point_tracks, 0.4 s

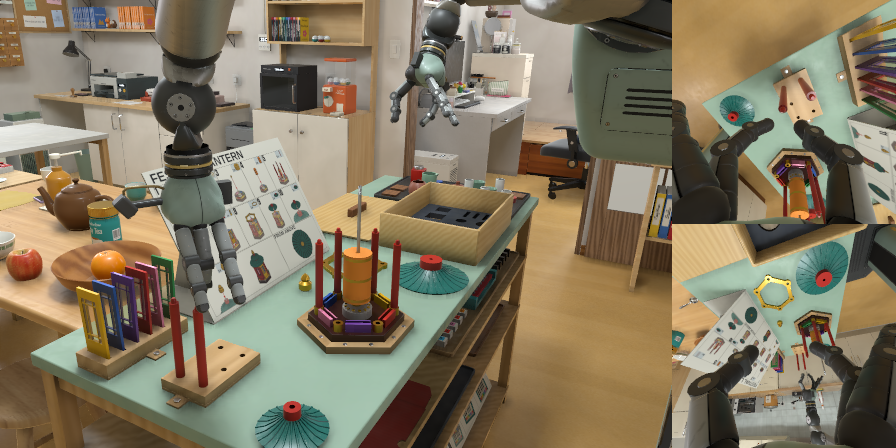R 168 -241 1239, -33 94 -7, 75 22 -63, 59, tips 0 -39 145, 23 102 130, 0 37 146, -23 102 129. L -189 74 746, -1 95 32, -50 -29 82, 22, tips 0 21 145, 23 -102 129, 0 -19 146, -23 -102 129. Base. Camera 1310, 1 -94 -33
0: (426.0, 67.8, 1.247)
1: (394.8, 115.0, 1.264)
2: (423.8, 118.4, 1.214)
3: (0.000, -0.039, 0.145)
4: (0.023, 0.102, 0.130)
5: (0.000, 0.037, 0.146)
6: (-0.023, 0.102, 0.129)
10: (190.0, 192.2, 0.707)
11: (191.9, 271.5, 0.763)
12: (200.9, 282.8, 0.729)
13: (0.000, 0.021, 0.145)
14: (0.023, -0.102, 0.129)
15: (0.000, -0.019, 0.146)
16: (-0.023, -0.102, 0.129)
base: (0.000, 0.000, 0.000)

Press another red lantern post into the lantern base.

0: (426.1, 68.1, 1.248)
1: (394.9, 115.1, 1.265)
2: (423.8, 118.5, 1.216)
6: (-0.023, 0.102, 0.130)
10: (189.7, 198.9, 0.710)
11: (190.7, 277.6, 0.765)
12: (199.9, 289.4, 0.730)
14: (0.023, -0.102, 0.130)
15: (0.000, -0.020, 0.146)
